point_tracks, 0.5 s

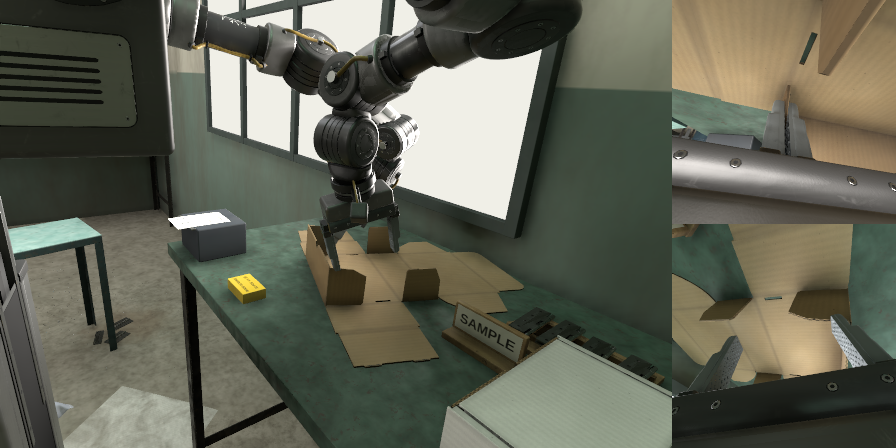R 51 51 690, 17 83 52, -95 29 -14, 98. L -12 41 910, -55 82 15, 25 33 -91, 2. Base. Camera 372, 6 -94 -33
0: (354.1, 191.9, 0.627)
1: (395.7, 242.2, 0.698)
2: (332.1, 262.5, 0.681)
10: (359.2, 197.4, 0.892)
11: (330.9, 242.5, 0.900)
12: (328.7, 238.9, 0.920)
base: (0.000, 0.000, 0.000)

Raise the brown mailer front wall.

0: (354.0, 195.9, 0.630)
1: (396.3, 245.1, 0.701)
2: (332.4, 266.1, 0.684)
10: (358.6, 199.1, 0.895)
11: (333.3, 247.4, 0.889)
12: (327.7, 238.5, 0.939)
